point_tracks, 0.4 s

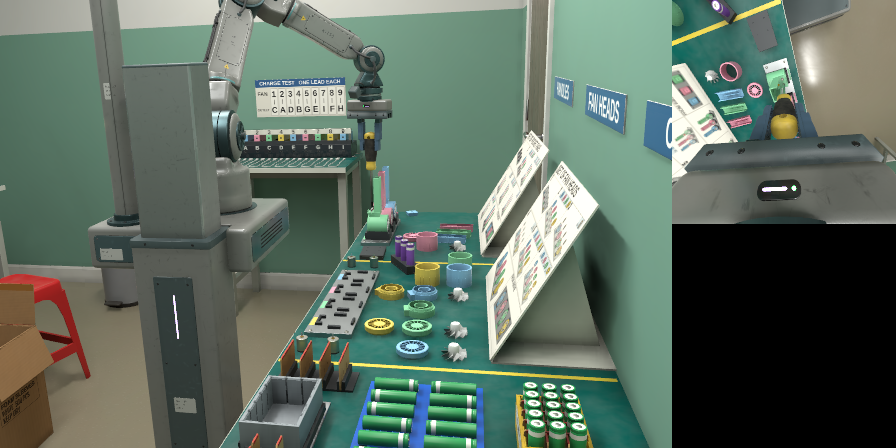R 91 -208 1721, 3 97 23, -92 -7 39, 31. Base. Camera 1285, -4 -97 -24
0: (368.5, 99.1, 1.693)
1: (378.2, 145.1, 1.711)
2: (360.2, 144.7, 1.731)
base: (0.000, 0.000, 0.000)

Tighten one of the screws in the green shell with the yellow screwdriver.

0: (369.4, 99.1, 1.693)
1: (373.8, 144.5, 1.726)
2: (367.4, 145.2, 1.716)
